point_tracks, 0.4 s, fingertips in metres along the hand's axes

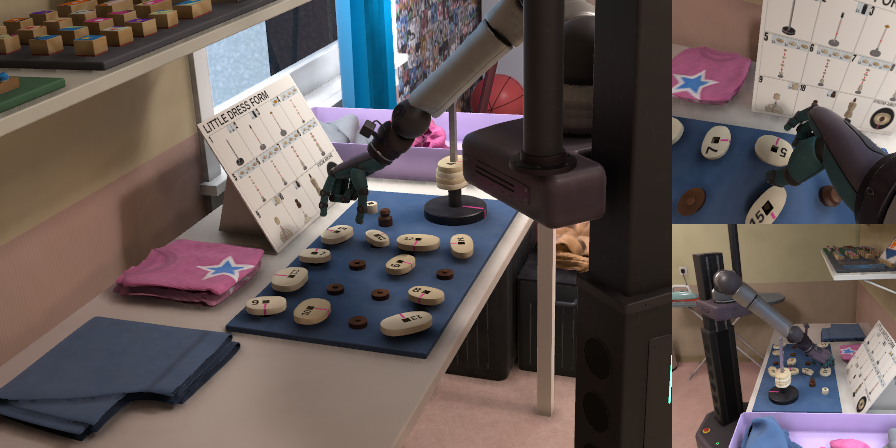R 11 -21 1963, -17 98 4, -80 -16 58, 50, tips 15 3 125, 15 91 126, 6 44 74, -10 40 66, -22 39 59. Base. Camera 783, -7 -93 -37
0: (350.8, 153.5, 1.958)
1: (354.5, 215.4, 1.943)
2: (326.6, 209.9, 1.983)
3 thumb: (0.015, 0.003, 0.125)
4 index: (0.015, 0.091, 0.126)
5 middle: (0.006, 0.044, 0.074)
6 ring: (-0.010, 0.040, 0.066)
7 little: (-0.022, 0.039, 0.059)
base: (0.000, 0.000, 0.000)

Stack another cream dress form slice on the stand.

0: (346.9, 160.1, 1.959)
1: (350.0, 222.2, 1.944)
2: (322.2, 216.2, 1.984)
3 thumb: (0.015, 0.002, 0.125)
7 little: (-0.021, 0.039, 0.060)
